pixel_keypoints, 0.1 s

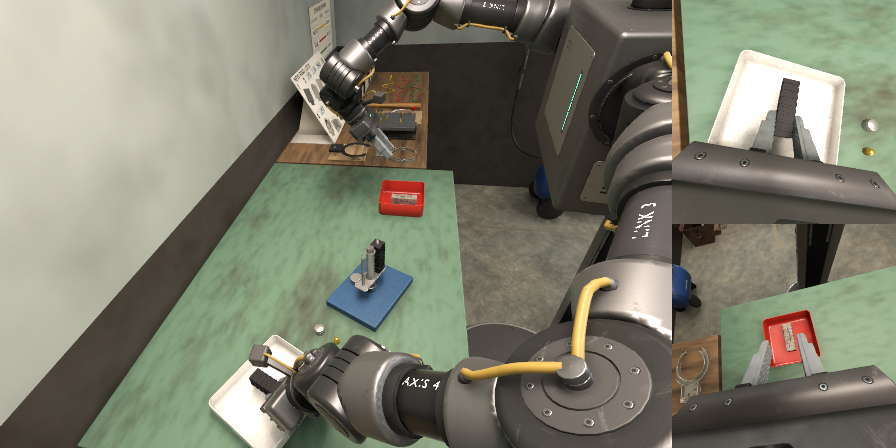R 146 -207 991, 68 65 34, -20 62 -76, 36. L -99 290 612, -45 43 78, 56 -54 62, 23. Camera 640, -7 -78 -62

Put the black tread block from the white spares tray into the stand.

R523341500552382500550395500 L459692467443720449437738468
